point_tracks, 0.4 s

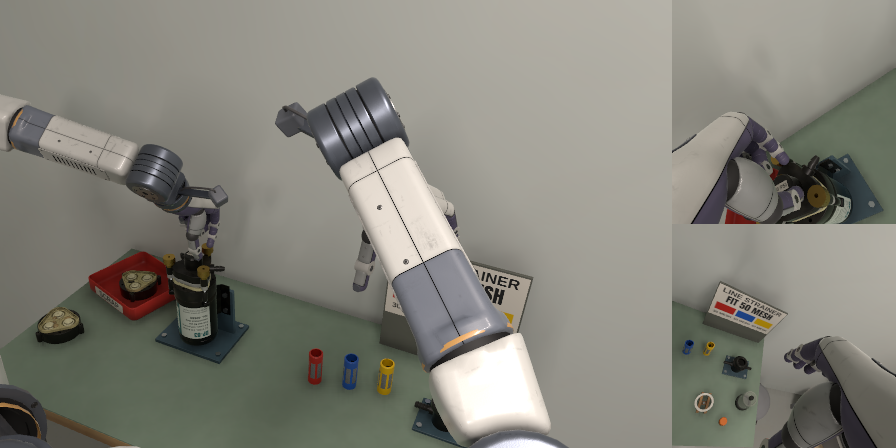R 66 42 716, -6 85 52, 67 -35 66, 96, tips 15 -12 123, 21 106 124, 4 106 125, -13 107 122, -28 104 102. L -244 43 1144, -6 86 51, -34 46 -82, 15, tips 16 -26 124, 15 -69 125, 6 -43 74, -10 -40 66, -21 -39 60. Camera 875, 6 -85 -52
0: (404.4, 165.6, 0.655)
1: (360.4, 279.8, 0.678)
2: (421.3, 240.7, 0.755)
3: (0.015, -0.012, 0.123)
4: (0.021, 0.106, 0.124)
5: (0.004, 0.106, 0.125)
6: (-0.013, 0.107, 0.122)
7: (-0.028, 0.104, 0.102)
10: (199.5, 188.8, 1.083)
11: (198.0, 251.1, 1.130)
12: (207.8, 241.7, 1.159)
13: (0.016, -0.026, 0.124)
14: (0.015, -0.069, 0.125)
15: (0.006, -0.043, 0.074)
16: (-0.010, -0.040, 0.066)
17: (-0.021, -0.039, 0.060)

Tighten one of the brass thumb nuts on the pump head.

0: (404.8, 165.4, 0.655)
1: (360.6, 279.6, 0.678)
2: (421.5, 240.5, 0.755)
10: (198.9, 192.0, 1.070)
11: (205.2, 254.9, 1.119)
12: (199.1, 244.9, 1.145)
13: (0.015, -0.026, 0.124)
15: (0.006, -0.043, 0.075)
16: (-0.010, -0.040, 0.065)
